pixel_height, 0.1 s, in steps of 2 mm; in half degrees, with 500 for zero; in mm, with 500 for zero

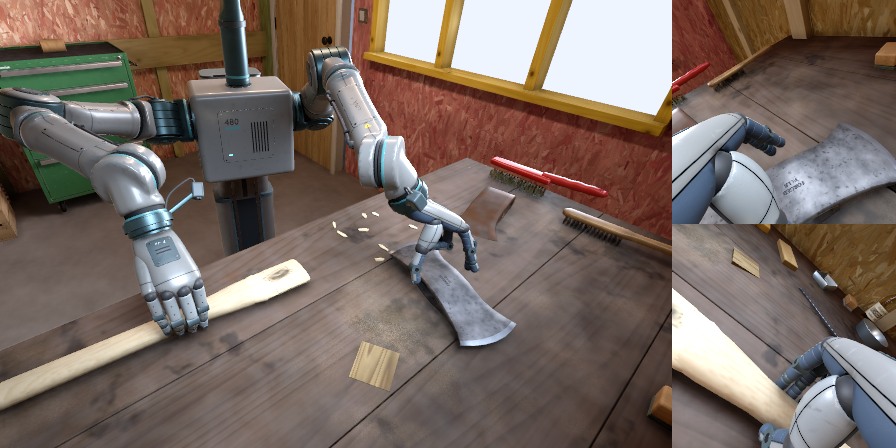R -206 445 392, 0 100 -1, 61 -1 -79, 37, tips 16 22 121, 21 75 123, 4 73 123, -12 71 119, -28 71 108. L 204 416 473, 10 94 -32, -95 -1 -32, 93, tips 15 8 122, 24 -102 120, 6 -103 123, -9 -32 79, -18 -32 70. Camera 1437, 2 57 82, 100 -4 0

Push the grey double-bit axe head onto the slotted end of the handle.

R191312494500500500485t502537484i499476495m500488496r500494499l500500500 L446271510500495500500t500500500i500501500m500500500r500500499l500500500
